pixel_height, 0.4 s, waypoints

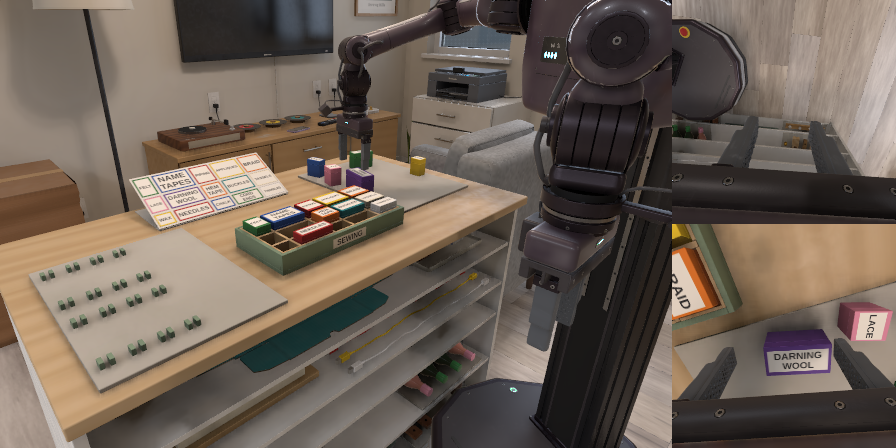R 48 361 1226, 0 100 0, -51 0 86, 99. L 230 299 401, 0 100 0, -72 0 -69, 51. Base. Camera 467, 0 41 91, 100 0 0

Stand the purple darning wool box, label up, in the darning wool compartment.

R359160095500502500500 L551324167500499501500 B500500500
